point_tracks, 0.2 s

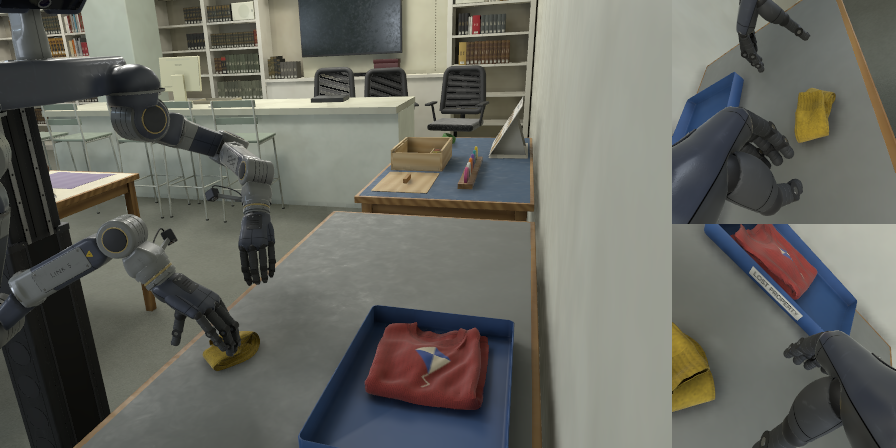R -238 212 954, 5 95 32, 98 1 -18, 96, tips 15 -10 124, 21 104 125, 4 105 126, -13 105 122, -28 102 104. L -185 115 1172, 5 95 32, -4 -32 95, 24, tips 15 -27 125, 21 -66 126, 4 -66 125, -13 -67 122, -28 -69 109. Base. Camera 599, -5 -94 -32
0: (195.0, 279.6, 0.915)
1: (174.2, 338.4, 0.964)
2: (234.3, 341.5, 0.943)
3: (0.015, -0.010, 0.124)
4: (0.021, 0.104, 0.125)
5: (0.004, 0.105, 0.126)
6: (-0.013, 0.105, 0.122)
7: (-0.028, 0.102, 0.104)
10: (246.5, 223.6, 1.134)
11: (253.2, 270.5, 1.193)
12: (251.0, 278.6, 1.152)
13: (0.015, -0.027, 0.125)
14: (0.021, -0.066, 0.126)
15: (0.004, -0.066, 0.125)
16: (-0.013, -0.067, 0.122)
17: (-0.028, -0.069, 0.109)
base: (0.000, 0.000, 0.000)

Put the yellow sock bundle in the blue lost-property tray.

0: (201.1, 273.7, 0.939)
1: (182.2, 329.6, 0.994)
2: (237.7, 336.2, 0.961)
5: (0.004, 0.105, 0.125)
6: (-0.013, 0.104, 0.122)
7: (-0.028, 0.103, 0.103)
10: (252.1, 216.9, 1.157)
11: (257.3, 263.5, 1.215)
12: (257.4, 270.9, 1.174)
13: (0.015, -0.027, 0.124)
14: (0.021, -0.067, 0.125)
